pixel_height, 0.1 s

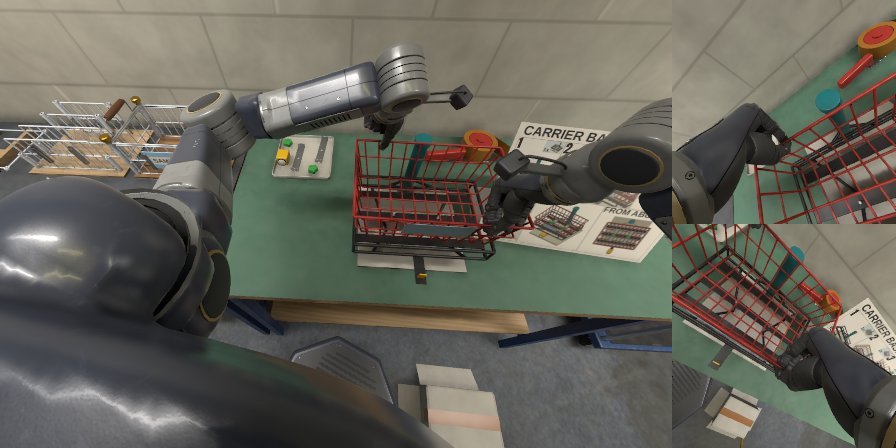R 287 394 235, -1 96 -29, 6 29 95, 0, tips 16 42 124, 23 49 125, 5 48 123, -13 49 122, -27 50 110. L 112 395 461, 0 100 0, -6 0 -100, 0, tips 12 -45 123, 17 -51 125, 7 -45 63, -10 -43 56, -22 -41 51. Base. Head 28 58. Camera 619, 0 85 53, 100 0 0

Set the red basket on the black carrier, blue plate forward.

R488230210501500499501t504527487i496485493m500497499r501495498l500497499 L382148209501499499500t507472485i506528484m500500500r500501500l500500500 B500500500
